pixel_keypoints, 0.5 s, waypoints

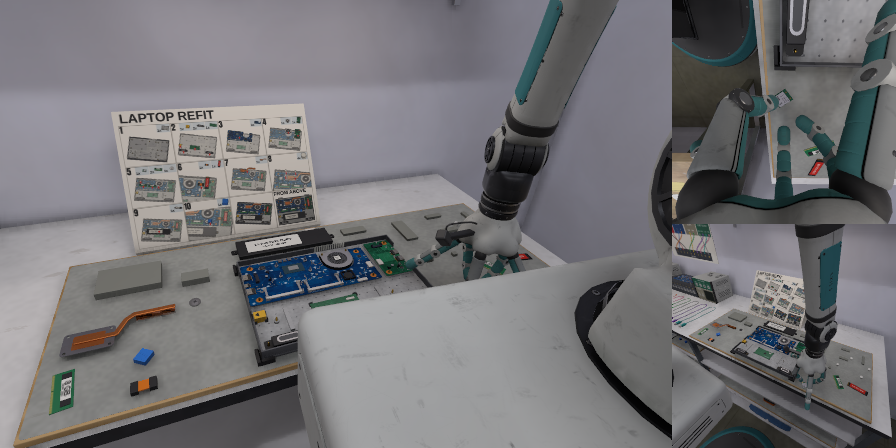R 254 107 693, -5 85 52, 52 -42 74, 32, tips 0 -24 147, 113 -37 129, 14 19 147, -15 20 147, -111 -36 131. Base. Camera 501, 5 -85 -52

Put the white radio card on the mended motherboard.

R648532528628622526635598525t500500500i500500500m500501500r499501500l498499498 B500500500
